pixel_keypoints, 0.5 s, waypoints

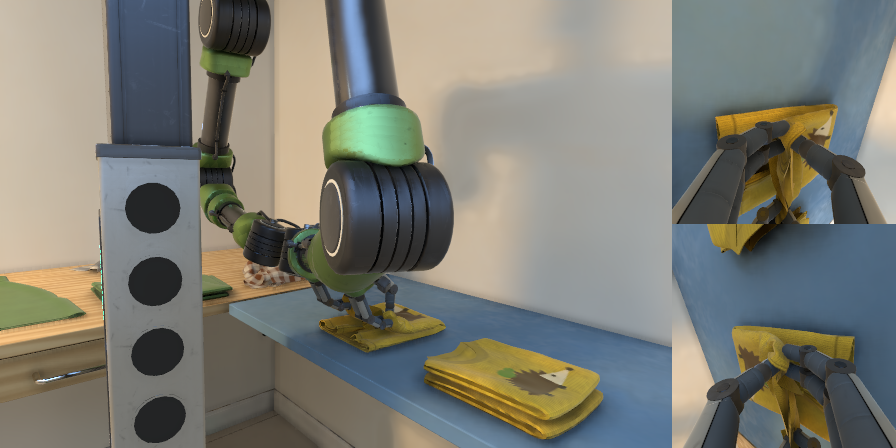R 96 180 845, 46 78 42, -68 61 -40, 0, tips 0 -8 145, 12 6 146, -12 6 146. L 19 167 945, 46 78 42, 68 -61 40, 0, tips 0 10 144, 12 -2 145, -12 -4 146. Base. Camera 1133, 2 -99 -12

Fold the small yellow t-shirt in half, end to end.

R515574489t500526484i500481490m500479489 L476556491505614491498624491t500476487i500518490m500519490 B500500500
